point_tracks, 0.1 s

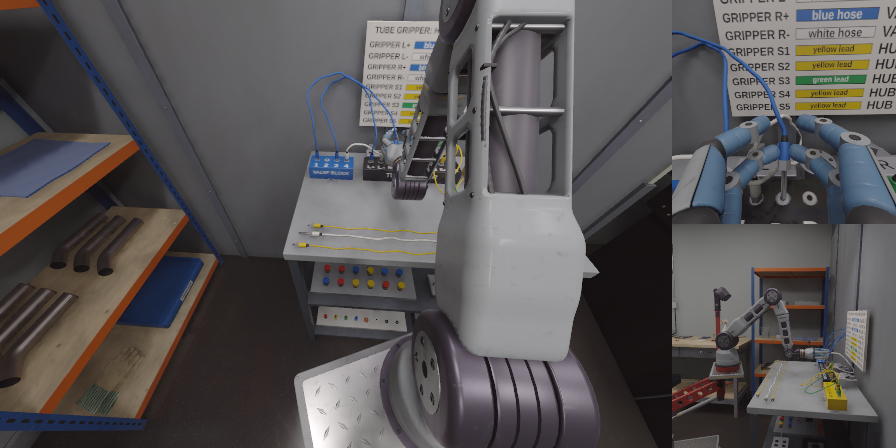R 203 -285 751, 6 -74 67, 100 4 -4, 29, tips 18 -22 146, 18 22 146, -18 12 143, -18 -12 143. Camera 500, 0 -68 -74
0: (400.5, 157.4, 0.671)
1: (388.2, 137.7, 0.752)
2: (402.9, 138.0, 0.750)
3: (0.018, -0.022, 0.146)
4: (0.018, 0.022, 0.146)
5: (-0.018, 0.012, 0.143)
6: (-0.018, -0.012, 0.143)

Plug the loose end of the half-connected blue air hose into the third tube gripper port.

0: (398.8, 160.1, 0.686)
1: (387.4, 138.3, 0.761)
2: (402.0, 138.7, 0.759)
4: (0.018, 0.022, 0.147)
5: (-0.018, -0.002, 0.136)
6: (-0.018, 0.002, 0.135)
